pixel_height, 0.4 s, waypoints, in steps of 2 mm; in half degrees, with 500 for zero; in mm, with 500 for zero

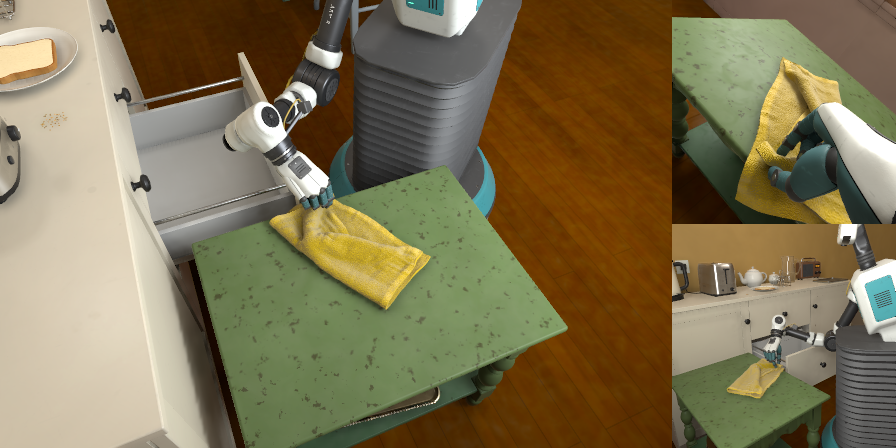R -34 821 686, 19 98 6, 70 -9 -71, 5, tips 16 32 124, 16 60 124, 6 43 68, -10 41 61, -22 40 55. Camera 1383, 0 80 60, 100 0 0

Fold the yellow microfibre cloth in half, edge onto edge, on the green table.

R320190295495484513497t499504500i500497500m500500500r500500500l500500500
